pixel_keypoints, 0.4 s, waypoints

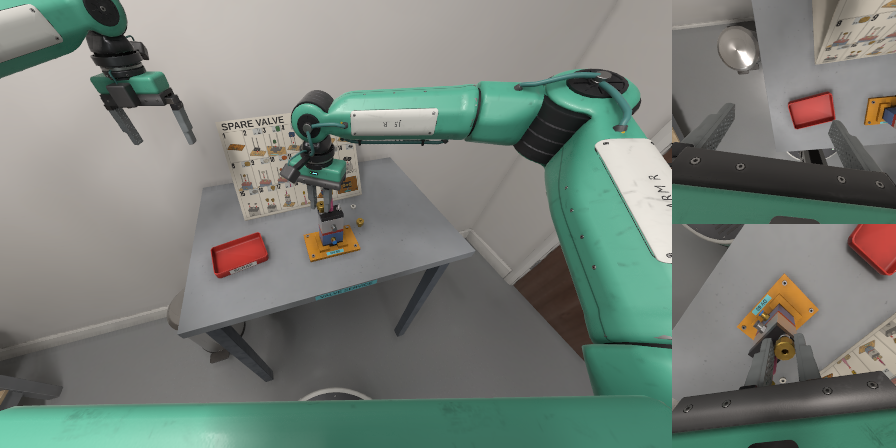R -38 -47 550, 0 69 73, -95 -23 22, 24. L -384 -192 498, 0 69 72, 100 -1 1, 110. Camera 529, 0 -69 -72

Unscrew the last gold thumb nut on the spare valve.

R481405500491472501478467499 L292276499357370500298371499
